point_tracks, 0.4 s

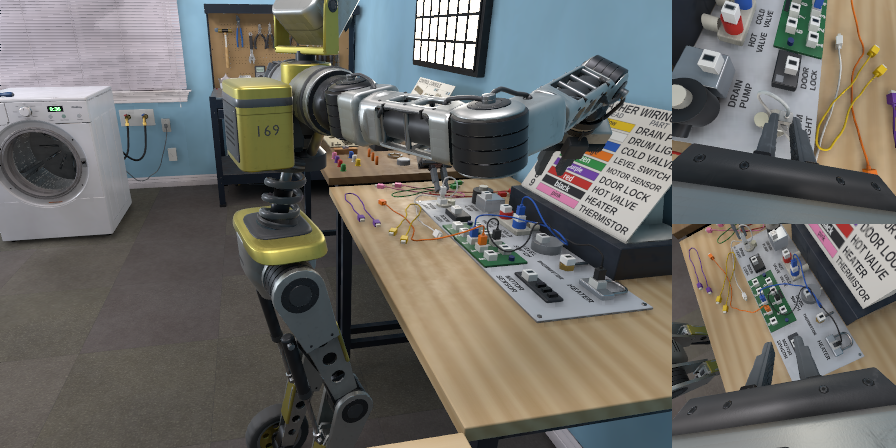R 407 -107 883, 4 53 85, 100 2 -6, 28. L 328 -114 1448, 11 95 -29, -98 7 -17, 17. Base. Camera 515, 0 -92 -39
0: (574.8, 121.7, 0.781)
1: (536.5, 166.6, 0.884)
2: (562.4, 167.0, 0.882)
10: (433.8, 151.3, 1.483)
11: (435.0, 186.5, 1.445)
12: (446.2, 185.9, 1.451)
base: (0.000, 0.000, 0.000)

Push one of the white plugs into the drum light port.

0: (574.9, 121.8, 0.781)
1: (536.6, 166.6, 0.884)
2: (562.5, 167.1, 0.882)
10: (434.0, 151.8, 1.484)
11: (437.8, 186.8, 1.447)
12: (443.8, 186.5, 1.450)
